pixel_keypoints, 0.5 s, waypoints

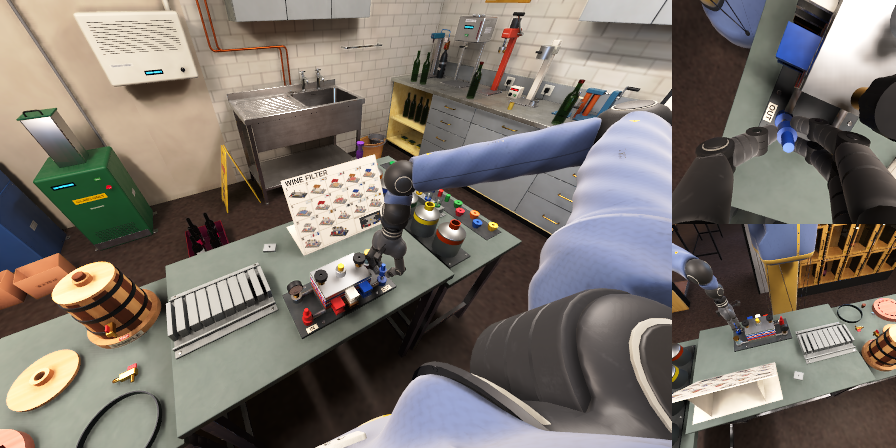R 165 159 849, 0 74 67, -76 -43 48, 13, tips 0 -18 176, 15 17 177, -15 18 178. Base. Camera 779, 0 -74 -67

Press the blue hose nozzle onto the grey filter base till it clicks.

R552537502549572509544567500t500516493i500487495m500484494 B500500500
